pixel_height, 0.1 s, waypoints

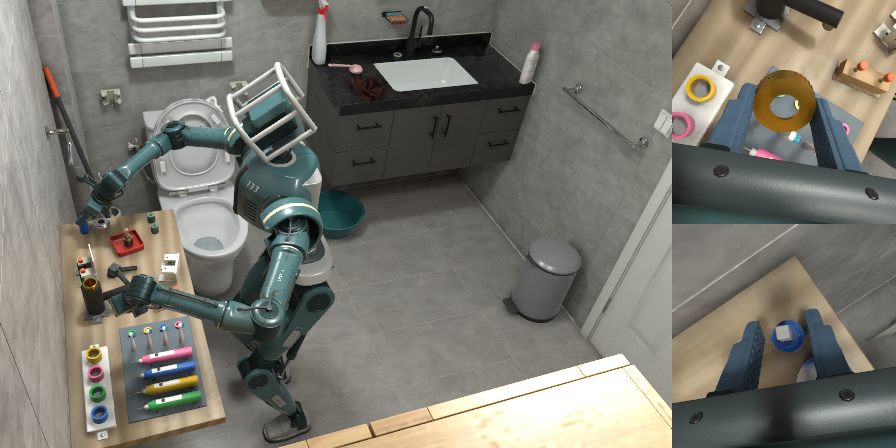R -716 1429 1607, -61 79 3, 4 0 100, 36. L -435 1305 1134, -36 80 47, 78 -1 62, 46. Base. Camera 1492, 6 65 76, 100 -9 0

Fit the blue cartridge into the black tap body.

R081217064500500500464 L127303187500500500491 B499500500
